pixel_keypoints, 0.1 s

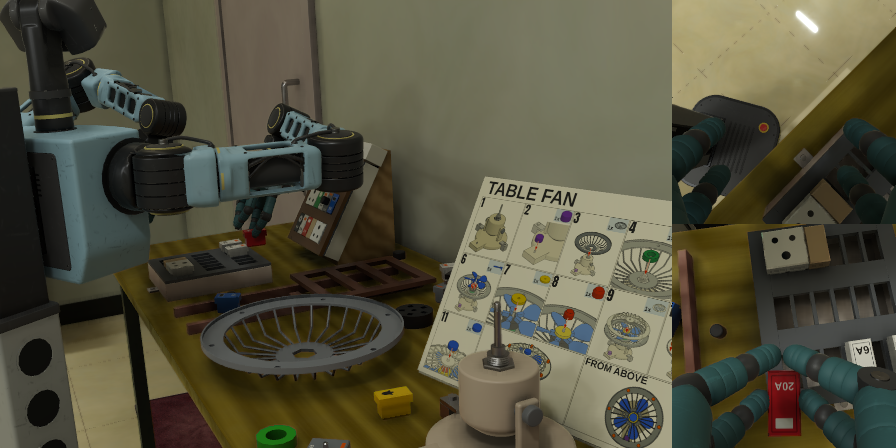R -180 4 1586, -39 92 9, -28 -21 94, 1, tips 19 -9 128, 19 7 127, -19 17 131, -19 -17 131. L -407 -11 1546, -39 84 38, 36 -24 90, 77, tips 19 47 131, 19 -46 131, -19 -47 131, -19 47 131. Base. Camera 481, -6 -97 -23

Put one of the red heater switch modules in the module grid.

R425429507404513505402511501t500509496i500487494m500475487r500525487 L311411500306482498279498502t500500500i500500500m500500500r500500500 B500500500
